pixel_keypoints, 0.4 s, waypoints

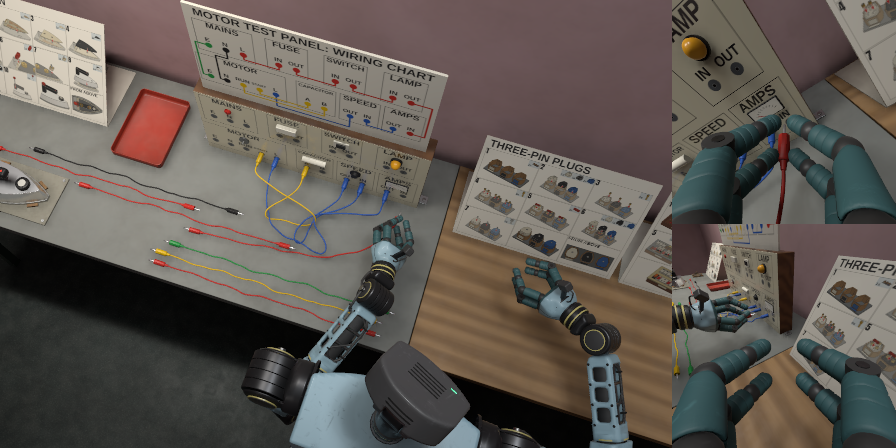R 429 111 1563, -58 -60 56, 80 -54 25, 22, tips 18 -19 131, 19 19 131, -19 19 131, -19 -20 131. L 153 3 1706, 29 -75 59, 75 56 36, 4, tips 19 10 131, 19 -10 131, -19 -12 132, -19 12 132. Base. Camera 1682, 2 -39 -92

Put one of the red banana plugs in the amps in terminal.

R725623501678579499693562501t500500500i500500500m500500500r500500500 L558546538567493538559485535t500500500i500500500m500516493r500486494 B500500500
